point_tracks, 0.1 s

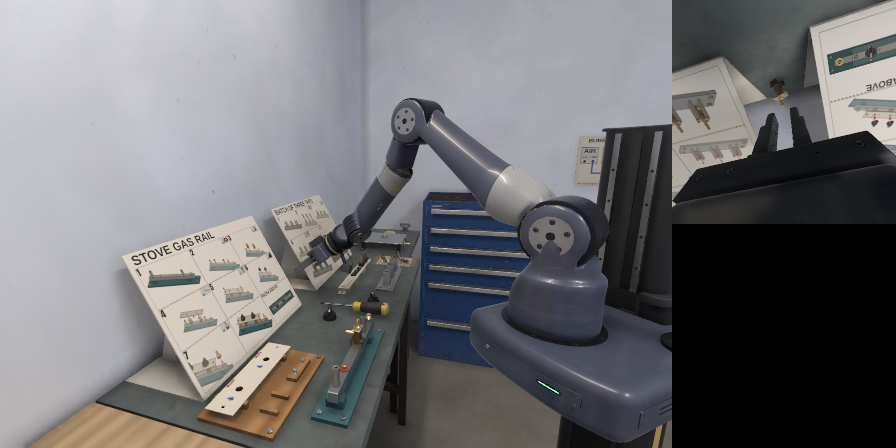R -110 133 1046, -76 55 36, -30 20 -93, 20. Base. Camera 438, -2 -98 -20
0: (328.5, 245.9, 1.003)
1: (301.7, 264.2, 1.065)
2: (296.6, 268.3, 1.027)
base: (0.000, 0.000, 0.000)

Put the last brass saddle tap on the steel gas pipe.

0: (321.3, 251.0, 1.015)
1: (294.5, 266.2, 1.080)
2: (288.7, 270.3, 1.043)
